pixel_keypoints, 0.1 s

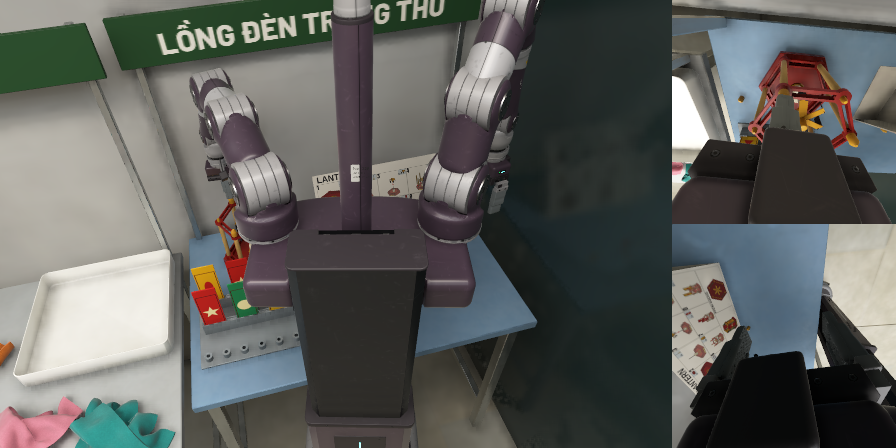R 367 -72 1155, 4 72 69, 34 64 -69, 94. L -342 -98 1475, 5 73 68, 99 -13 6, 0. Base. Camera 1140, -5 -72 -69

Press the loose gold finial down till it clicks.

R653397500 L385407500396452500390453500 B500500500
